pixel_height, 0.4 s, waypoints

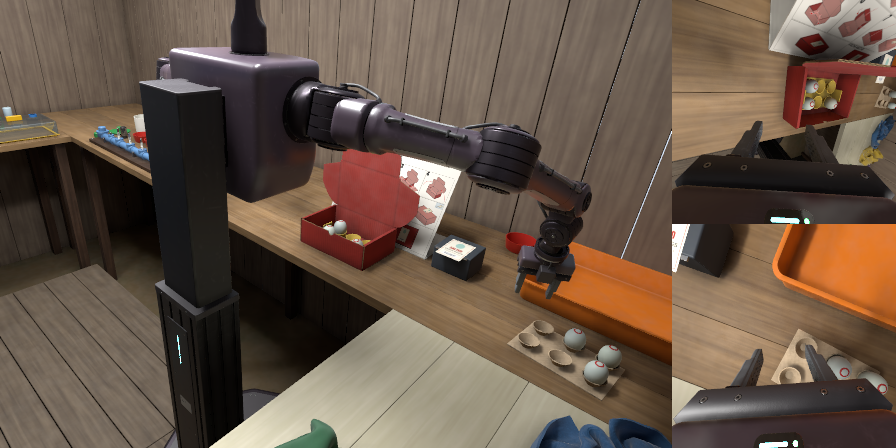R 513 582 885, 8 96 28, 96 0 -28, 60. L -117 498 1418, 38 87 -33, 66 -50 -56, 60. Base. Camera 698, 3 44 90, 100 -6 0

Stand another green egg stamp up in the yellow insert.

R582321088502506500500 L292169200500500500500 B500500500
